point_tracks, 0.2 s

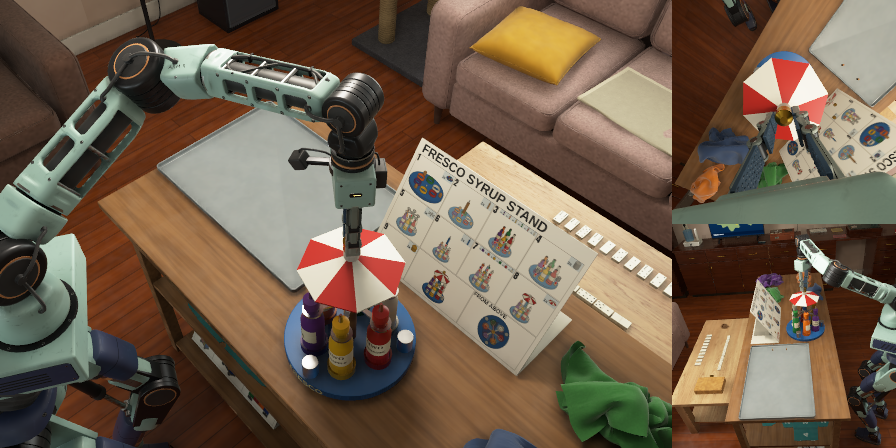R 26 22 1098, 1 65 76, -9 -75 65, 28. Base. Camera 1184, -1 -65 -76
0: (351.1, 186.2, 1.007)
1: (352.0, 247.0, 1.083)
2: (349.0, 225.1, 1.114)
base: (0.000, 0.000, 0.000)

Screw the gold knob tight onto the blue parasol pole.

0: (351.2, 187.1, 1.009)
1: (350.0, 241.3, 1.093)
2: (351.0, 232.1, 1.106)
